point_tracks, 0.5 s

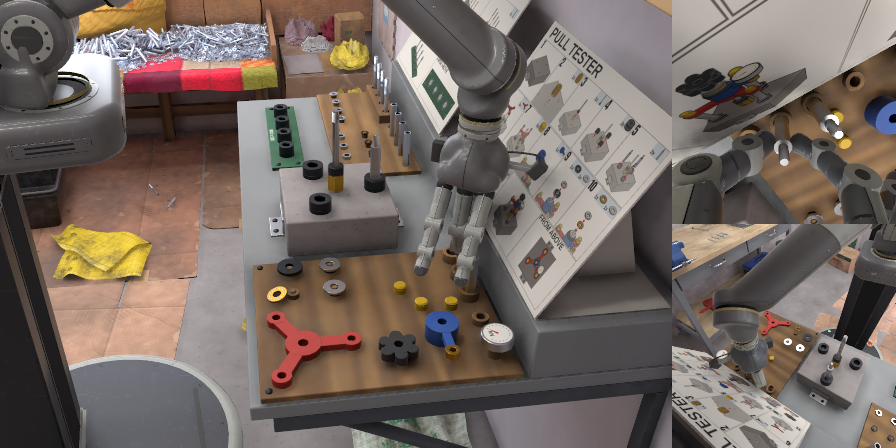R 199 22 1130, -2 86 51, -42 46 -78, 13, tips 0 -21 176, 30 121 159, 0 16 178, -30 118 163. Camera 716, 0 -84 -55
0: (472.8, 167.6, 1.068)
1: (466.5, 232.1, 1.143)
2: (460.4, 242.2, 1.117)
3: (0.000, -0.021, 0.176)
4: (0.030, 0.121, 0.159)
5: (0.000, 0.016, 0.178)
6: (-0.030, 0.118, 0.163)

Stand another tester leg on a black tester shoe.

0: (473.4, 159.1, 1.061)
1: (465.8, 226.5, 1.130)
2: (462.1, 232.5, 1.114)
3: (0.000, -0.009, 0.172)
4: (0.030, 0.106, 0.170)
5: (0.000, 0.003, 0.172)
6: (-0.030, 0.104, 0.172)
